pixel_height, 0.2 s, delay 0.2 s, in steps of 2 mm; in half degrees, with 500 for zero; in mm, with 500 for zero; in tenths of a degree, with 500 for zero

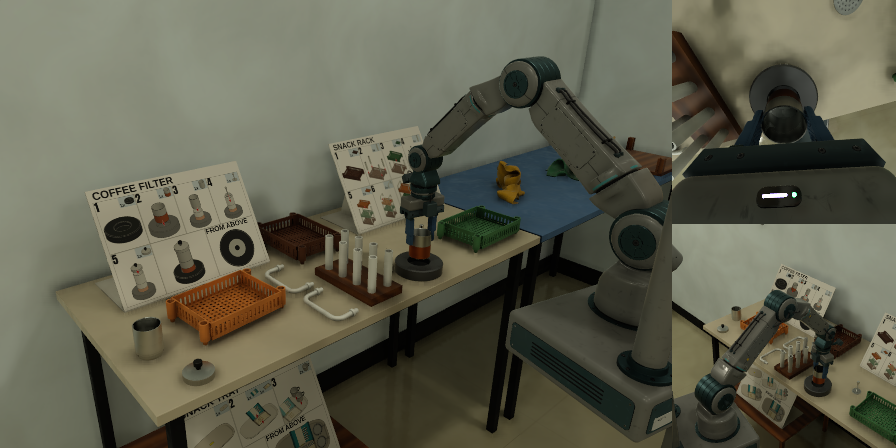R 234 617 1407, 1 100 -1, 89 0 46, 57. Base. Camera 1494, 0 38 92, 100 -1 0

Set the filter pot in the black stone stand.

R419246426500500500490 B500500500
